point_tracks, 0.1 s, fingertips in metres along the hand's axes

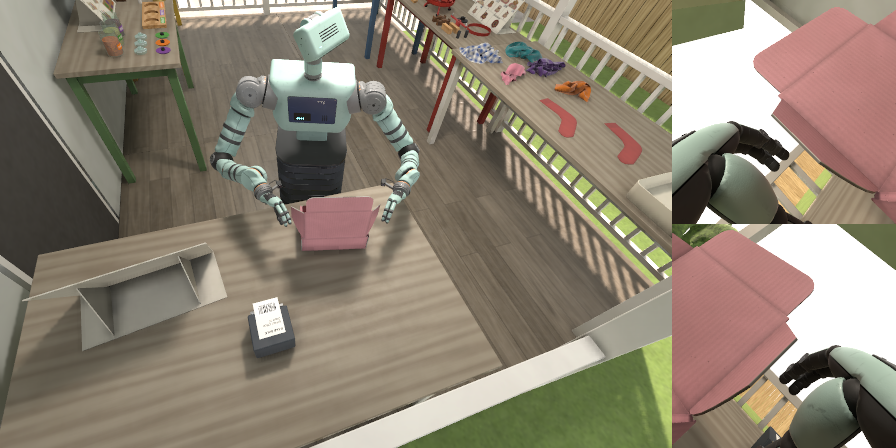R -176 -6 1121, 36 92 18, 42 1 -91, 67, tips 13 0 104, 19 80 105, 3 79 105. L 176 -17 1162, -34 94 10, 20 -3 98, 66, tips 12 0 105, 19 -79 105, 4 -78 105. Base. Camera 1839, 7 -61 -79
0: (269.2, 188.2, 1.100)
1: (279.7, 221.1, 1.161)
2: (286.9, 221.2, 1.082)
3 thumb: (0.013, 0.000, 0.104)
4 index: (0.019, 0.080, 0.105)
5 middle: (0.003, 0.079, 0.105)
10: (397.2, 185.9, 1.150)
11: (385.6, 217.9, 1.204)
12: (384.3, 218.3, 1.120)
13 thumb: (0.012, 0.000, 0.105)
14 index: (0.019, -0.079, 0.105)
15 middle: (0.004, -0.078, 0.105)
base: (0.000, 0.000, 0.000)

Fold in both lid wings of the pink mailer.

0: (268.1, 189.5, 1.096)
1: (278.7, 222.5, 1.157)
2: (285.7, 222.7, 1.078)
4 index: (0.018, 0.078, 0.106)
10: (398.2, 186.9, 1.148)
11: (386.7, 219.0, 1.202)
12: (385.5, 219.4, 1.117)
13 thumb: (0.013, 0.000, 0.105)
14 index: (0.018, -0.079, 0.105)
